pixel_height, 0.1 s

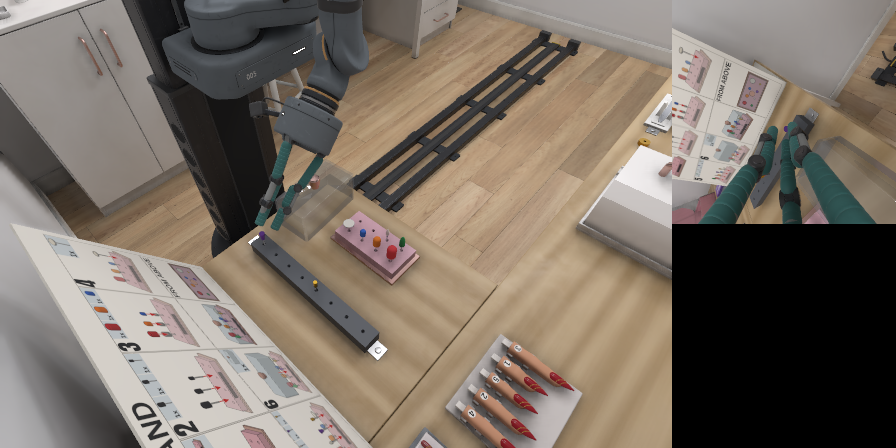R -138 500 422, -45 66 -60, -54 34 77, 20. Base. Camera 577, -3 78 63, 100 4 0

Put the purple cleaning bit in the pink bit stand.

R266218076
